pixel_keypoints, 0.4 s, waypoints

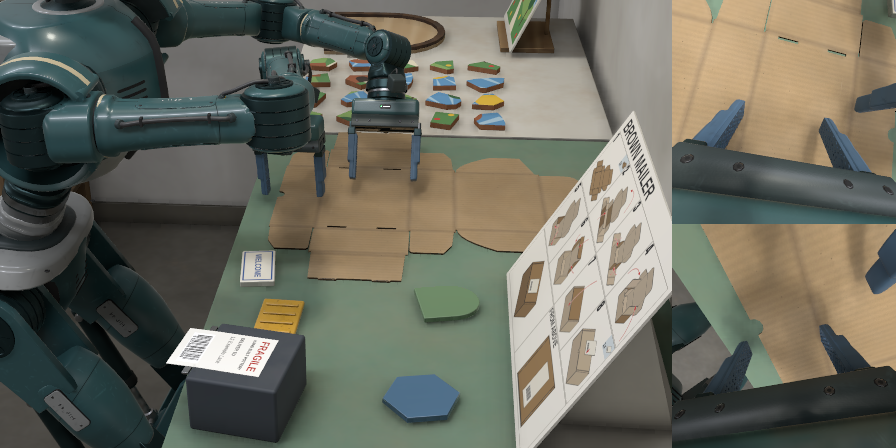R -71 -61 1784, 6 88 46, 97 4 -22, 82. L 78 -85 1799, -5 99 -12, -100 -4 9, 90. Base. Camera 814, -1 -88 -47

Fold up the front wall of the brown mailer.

R451354504428452504487455504 L549340507513443508579446507 B500500500
